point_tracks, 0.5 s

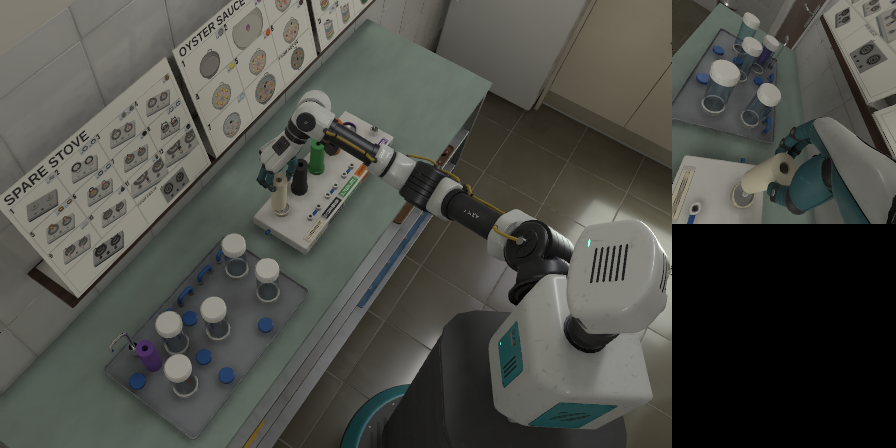R -141 -107 1546, -7 51 85, -81 46 -35, 31, tips 15 24 124, 24 69 125, 6 70 125, -10 42 56, -22 42 51. Base. Camera 1485, 8 -51 -86
0: (278.3, 150.9, 1.443)
1: (287.2, 175.8, 1.555)
2: (269.9, 184.8, 1.537)
3: (0.015, 0.024, 0.124)
4: (0.024, 0.069, 0.125)
5: (0.006, 0.070, 0.125)
6: (-0.010, 0.042, 0.056)
7: (-0.022, 0.042, 0.051)
base: (0.000, 0.000, 0.000)

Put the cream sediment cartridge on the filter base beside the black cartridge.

0: (280.1, 151.2, 1.469)
1: (286.4, 176.7, 1.579)
2: (274.2, 182.8, 1.566)
3: (0.016, 0.039, 0.121)
4: (0.023, 0.061, 0.123)
5: (0.006, 0.063, 0.122)
7: (-0.021, 0.042, 0.051)
